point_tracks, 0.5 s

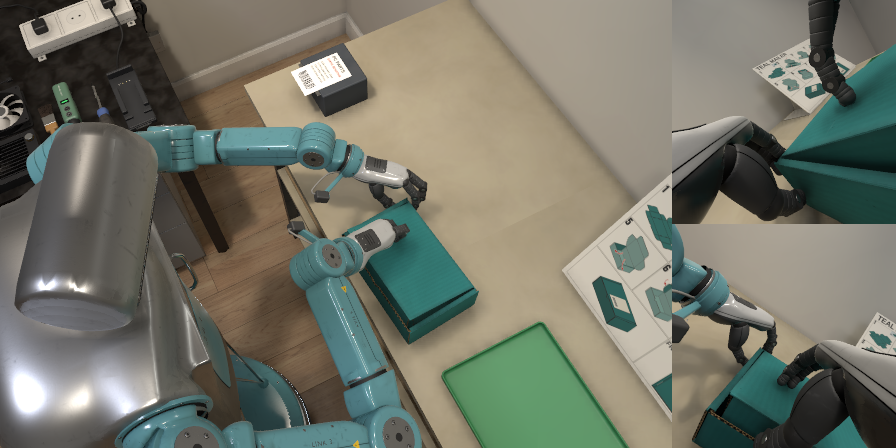R 72 39 1226, 10 21 97, 86 -52 2, 62, tips 13 5 125, 21 79 125, 5 87 125. L 139 -38 1319, 44 58 69, -89 16 43, 26, tips 15 -25 124, 21 -63 125, 4 -69 125. Base. Camera 1209, -6 -46 -89
0: (370.8, 231.1, 1.109)
1: (354.8, 255.2, 1.225)
2: (392.6, 232.3, 1.227)
3: (0.013, 0.005, 0.125)
4: (0.021, 0.079, 0.125)
5: (0.005, 0.087, 0.125)
10: (381.1, 165.4, 1.237)
11: (393.7, 205.8, 1.329)
12: (415.3, 201.7, 1.310)
13: (0.015, -0.025, 0.124)
14: (0.021, -0.063, 0.125)
15: (0.004, -0.069, 0.125)
base: (0.000, 0.000, 0.000)

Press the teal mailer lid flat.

0: (369.4, 228.4, 1.126)
1: (346.3, 261.6, 1.231)
2: (388.1, 239.1, 1.245)
3: (0.015, 0.005, 0.125)
4: (0.021, 0.089, 0.125)
5: (0.003, 0.090, 0.126)
10: (385.7, 157.2, 1.237)
11: (397.5, 198.2, 1.330)
12: (420.2, 193.9, 1.309)
13: (0.015, -0.024, 0.124)
14: (0.021, -0.068, 0.126)
15: (0.005, -0.069, 0.125)
